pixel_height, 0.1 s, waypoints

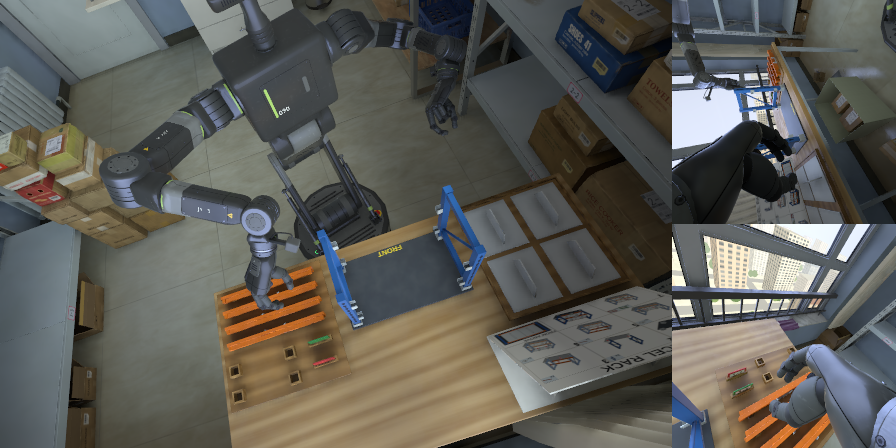R -288 809 228, 22 97 -14, -57 1 -82, 34, tips 15 23 125, 24 71 126, 7 72 126, -10 41 66, -22 40 59. L 178 895 746, 40 64 -66, 85 0 52, 24, tips 15 -27 124, 24 -67 125, 6 -66 125, -10 -40 66, -21 -39 60. Base. Camera 1069, -17 88 44, 98 19 0

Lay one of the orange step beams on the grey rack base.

R276309190501458504500t500500500i500500500m500500500r500500499l500500499 L448127173500499501499t500500500i500500500m500501500r499500500l501500500 B500500500
